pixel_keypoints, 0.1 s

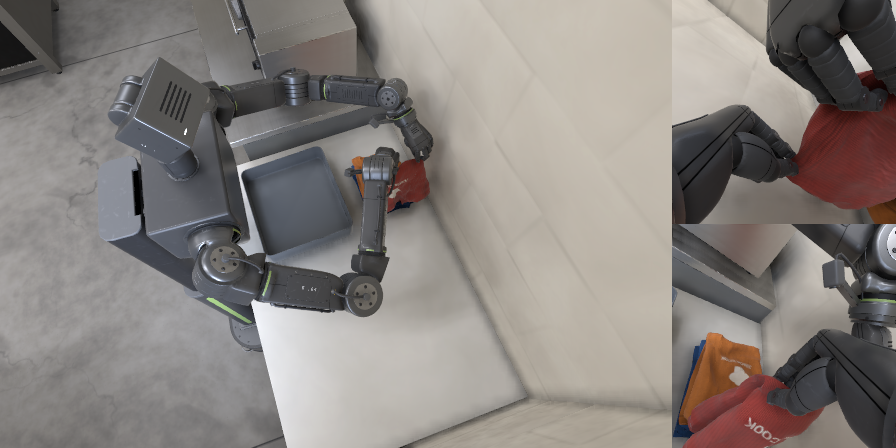R 133 -160 1081, 13 33 93, 22 -93 30, 3, tips 12 27 105, 17 43 106, 2 42 106, -11 41 103, -23 40 92. L 240 -194 1091, 30 45 84, -48 -69 54, 0, tips 11 -32 105, 16 -44 106, 2 -44 106, -11 -38 102, -23 -40 91. Base. Camera 1208, -5 -40 -92

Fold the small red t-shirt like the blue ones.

R541378516541414516542407513t503527489i499486494m502492496r501498499l499500500 L572354516575391514579397515t504473487i500515494m502508496r500500500 B500500500
